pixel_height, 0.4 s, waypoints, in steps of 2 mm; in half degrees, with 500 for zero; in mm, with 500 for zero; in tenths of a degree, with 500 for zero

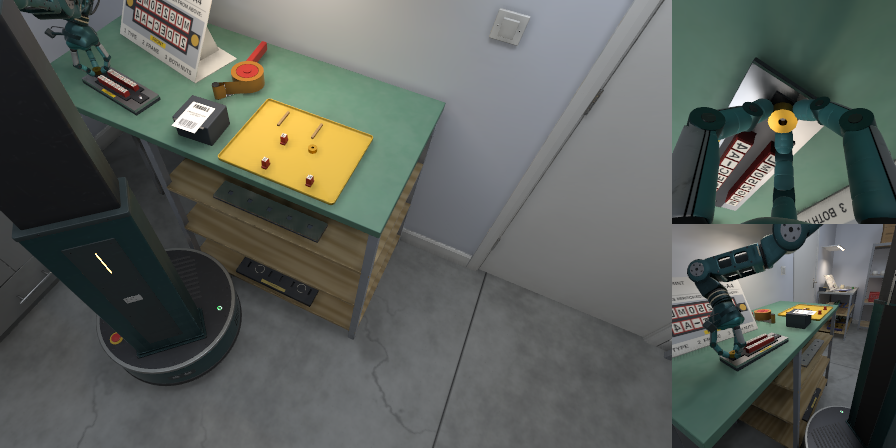R -749 896 1208, 0 100 0, 51 0 86, 23, tips 0 -21 152, 16 9 151, -17 10 152. Base. Camera 1836, 4 82 56, 100 -5 0

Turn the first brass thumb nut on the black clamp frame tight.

R096068470500532500484t500510496i489494494m513493493 B500500500
